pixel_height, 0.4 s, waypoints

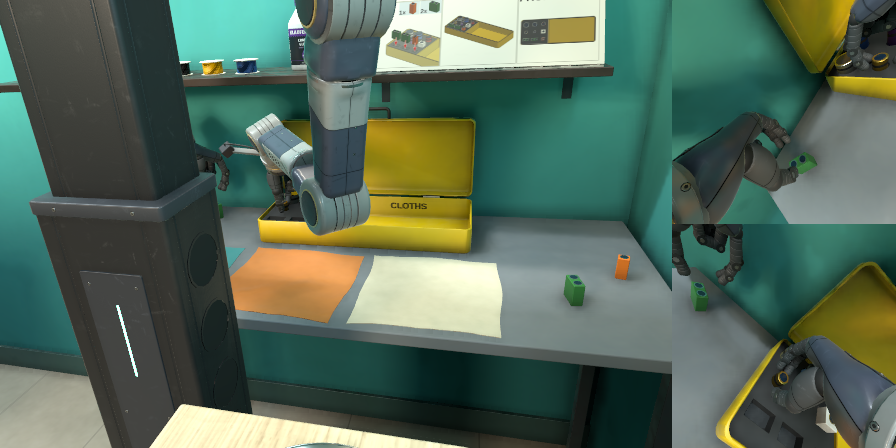R -155 412 1116, 0 100 8, 10 -8 99, 26, tips 15 26 124, 24 68 126, 6 66 124, -10 41 65, -22 40 59. L -348 399 1220, 2 100 3, -69 4 -72, 37, tips 15 -21 125, 24 -73 126, 7 -73 125, -10 -40 66, -22 -39 59. Base. Camera 480, -2 39 92, 100 6 0

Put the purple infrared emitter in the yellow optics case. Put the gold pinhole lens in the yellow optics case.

R282196083500500500504t500500500i500500500m500509502r500500501l501499501 L213188080500500500501t500500500i500500500m500501500r500500500l500500500 B500500500
